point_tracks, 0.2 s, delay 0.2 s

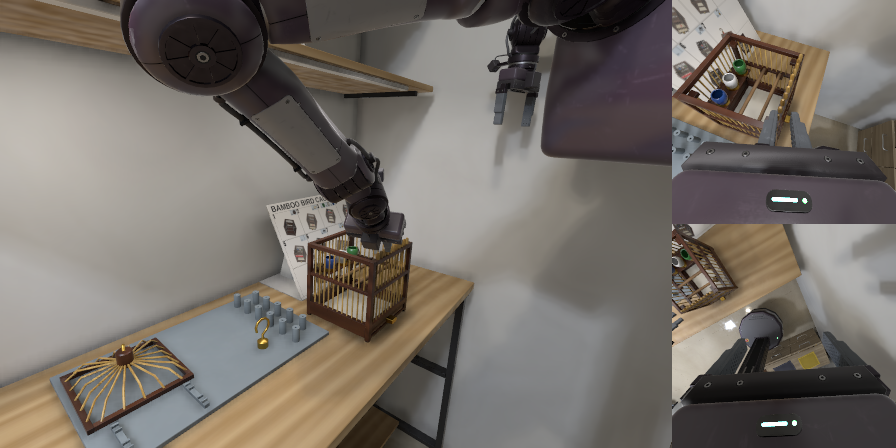R 462 -270 868, -4 96 27, 86 -11 50, 110. L 100 46 731, 25 46 85, 93 14 -35, 18. Base. Camera 487, 4 -96 -27
0: (520.2, 70.0, 0.836)
1: (496.2, 118.6, 0.836)
2: (526.0, 121.0, 0.900)
10: (372.0, 218.5, 0.629)
11: (389.0, 245.4, 0.725)
12: (372.3, 242.6, 0.738)
base: (0.000, 0.000, 0.000)

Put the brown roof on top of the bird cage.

0: (520.5, 70.0, 0.835)
1: (496.5, 118.6, 0.835)
2: (526.3, 121.0, 0.900)
10: (389.5, 220.2, 0.603)
11: (404.9, 247.8, 0.699)
12: (387.3, 244.9, 0.712)
